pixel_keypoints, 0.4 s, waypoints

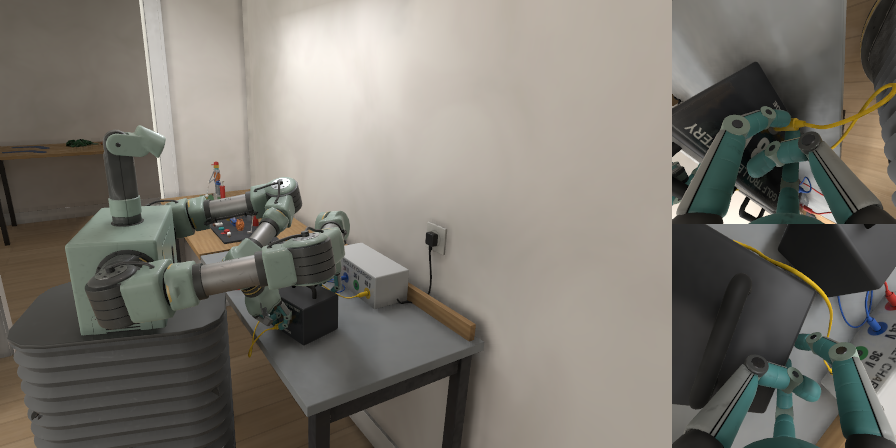R -46 189 1298, -16 77 62, 78 -28 55, 31, tips 0 28 102, 18 11 147, -18 12 147. L -152 270 1220, 35 72 60, -62 66 -43, 19, tips 0 -28 102, 11 6 140, -11 5 140. Base. Camera 685, 1 -95 -31

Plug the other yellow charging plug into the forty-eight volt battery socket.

R488552497476600500487593494t500500500i501498499m501491497 L428605507441655505452635508t500499500i474497486m526498486 B500500500
